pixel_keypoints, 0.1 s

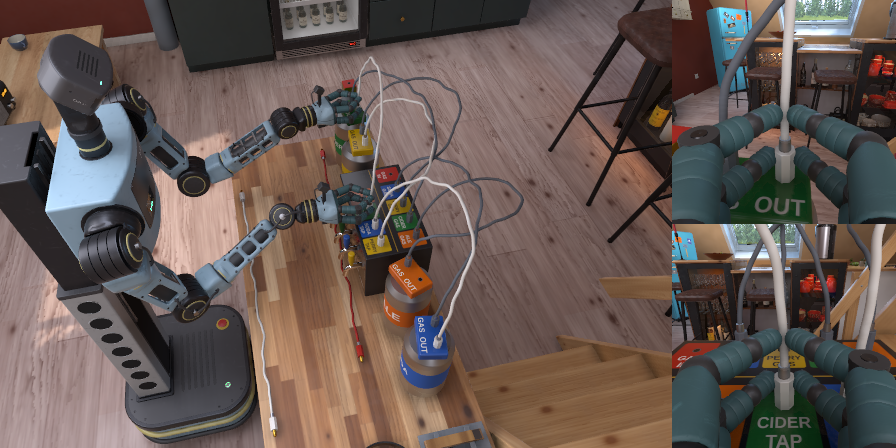R 82 -58 1334, 98 -18 11, 21 75 -63, 1, tips 18 -9 129, 19 8 129, -19 13 130, -19 -13 130. L 58 -352 1528, 92 -32 24, 39 70 -59, 2, tips 18 9 129, 19 -9 129, -19 -12 130, -19 14 130. Base. Camera 1206, -3 -64 -77

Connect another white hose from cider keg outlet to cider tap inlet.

R485476499529458500532470497t500493501i500505500m500500499r500500499 L481334499520322497516313501t500507500i500495500m500498499r500500499 B500500500
